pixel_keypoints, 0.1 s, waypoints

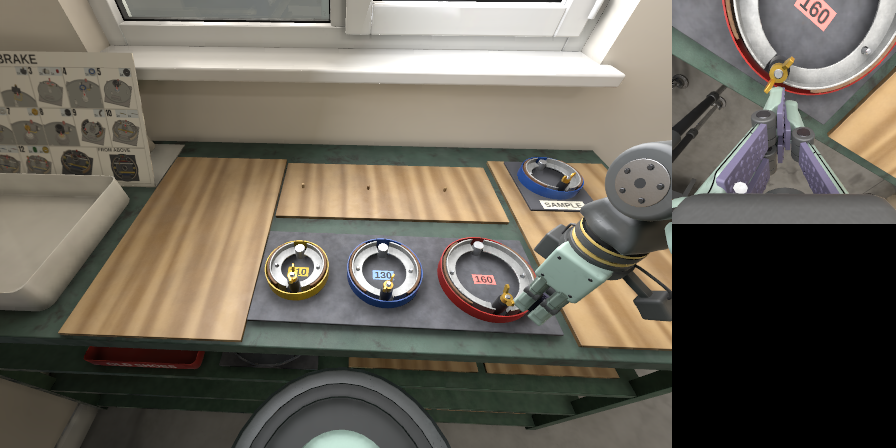R 297 124 437, 0 66 75, 85 -40 35, 0. Base. Camera 493, 0 -67 -74

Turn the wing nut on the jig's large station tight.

R723552506673625503681615503 B500500500
